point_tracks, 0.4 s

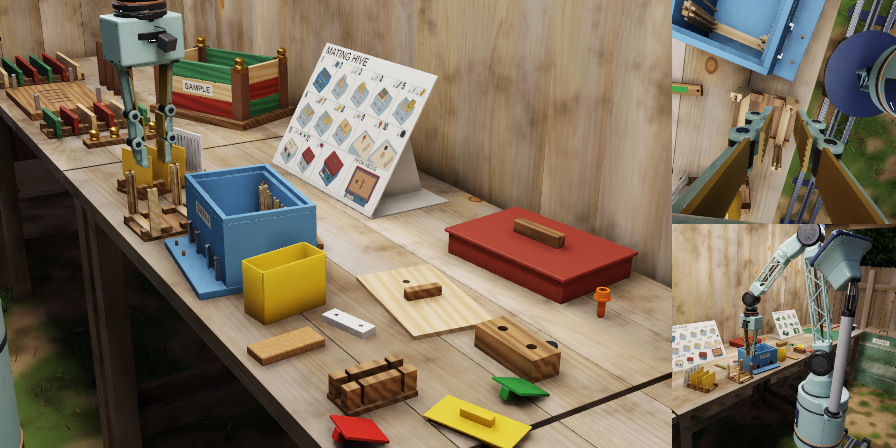R -327 -130 1612, 1 93 36, -80 22 -56, 30. Base. Camera 634, 0 -93 -37
0: (145.7, 83.6, 1.569)
1: (164.2, 147.5, 1.626)
2: (138.7, 152.5, 1.599)
base: (0.000, 0.000, 0.000)

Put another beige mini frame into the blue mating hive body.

0: (139.9, 93.0, 1.575)
1: (158.6, 156.6, 1.631)
2: (132.1, 161.1, 1.607)
